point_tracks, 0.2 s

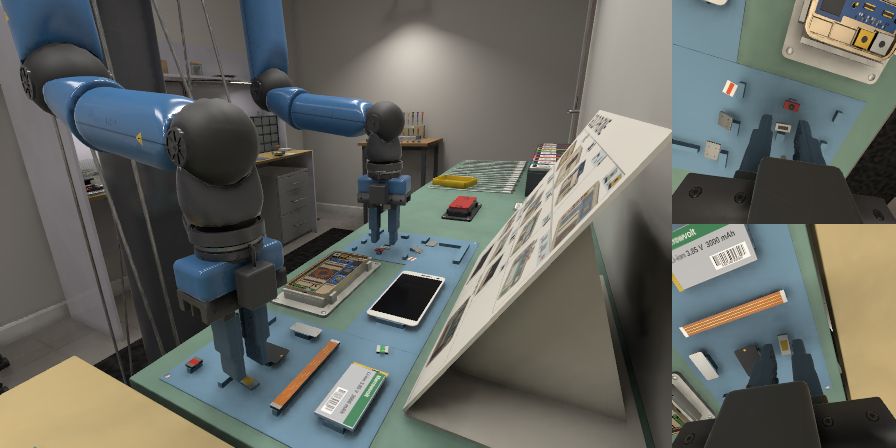R -97 142 385, 4 95 30, -63 26 -73, 20. L 98 25 735, 4 95 30, -91 -9 40, 26. Base. Camera 282, -4 -95 -30
0: (229.7, 251.4, 0.349)
1: (258.9, 346.5, 0.400)
2: (228.4, 366.4, 0.371)
10: (383.2, 176.8, 0.700)
11: (372.5, 234.3, 0.745)
12: (394.5, 236.5, 0.726)
base: (0.000, 0.000, 0.000)

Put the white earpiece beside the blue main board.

0: (229.5, 251.2, 0.349)
1: (258.8, 346.4, 0.400)
2: (228.3, 366.2, 0.371)
10: (382.7, 183.6, 0.703)
11: (372.0, 240.3, 0.749)
12: (393.9, 242.7, 0.730)
